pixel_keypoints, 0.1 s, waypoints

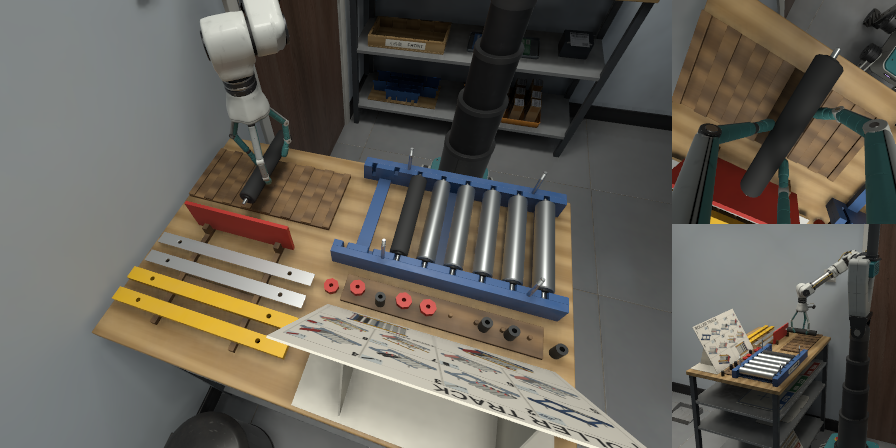R -163 -141 830, 6 56 82, 94 23 -23, 67, tips 0 -20 199, 44 25 200, -44 24 200. Base. Camera 683, -7 -57 -82

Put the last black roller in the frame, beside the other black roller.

R444360483441416484470424487t500524492i489481498m511481498 B500500500
